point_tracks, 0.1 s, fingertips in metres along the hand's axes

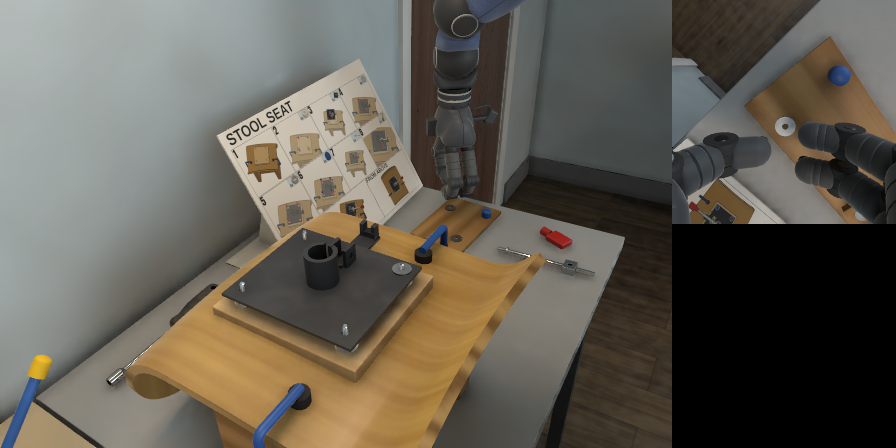R 224 -69 1140, 7 84 54, 17 53 -83, 19, tips 0 -22 158, 15 20 160, -15 20 160. Base. Camera 625, -7 -84 -54
0: (451.0, 131.8, 1.075)
1: (445.4, 183.3, 1.156)
2: (452.0, 192.7, 1.124)
3 thumb: (0.000, -0.022, 0.158)
4 index: (0.015, 0.020, 0.160)
5 middle: (-0.015, 0.020, 0.160)
base: (0.000, 0.000, 0.000)

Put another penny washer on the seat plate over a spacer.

0: (451.4, 135.8, 1.080)
1: (445.7, 186.7, 1.161)
2: (452.3, 196.3, 1.128)
3 thumb: (0.000, -0.021, 0.158)
